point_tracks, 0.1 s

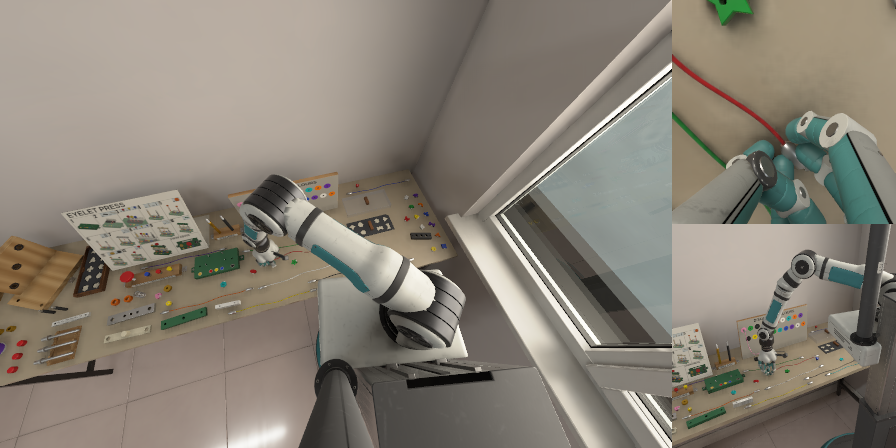R -297 162 1028, -1 48 87, -97 20 -13, 26, tips 0 28 100, 15 -5 147, 11 14 147, -11 14 147, -15 -5 147. Base. Camera 996, 0 -48 -88
0: (263.5, 248.3, 0.923)
1: (275.5, 257.3, 1.031)
2: (265.3, 259.5, 1.025)
3: (0.000, 0.028, 0.100)
4: (0.015, -0.005, 0.147)
5: (0.011, 0.014, 0.147)
6: (-0.011, 0.014, 0.147)
7: (-0.015, -0.005, 0.147)
base: (0.000, 0.000, 0.000)

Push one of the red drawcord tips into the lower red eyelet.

0: (262.6, 247.2, 0.913)
1: (273.1, 256.8, 1.020)
2: (266.3, 258.3, 1.016)
3: (0.000, 0.028, 0.101)
4: (0.016, -0.005, 0.147)
5: (-0.002, 0.013, 0.142)
6: (0.002, 0.013, 0.142)
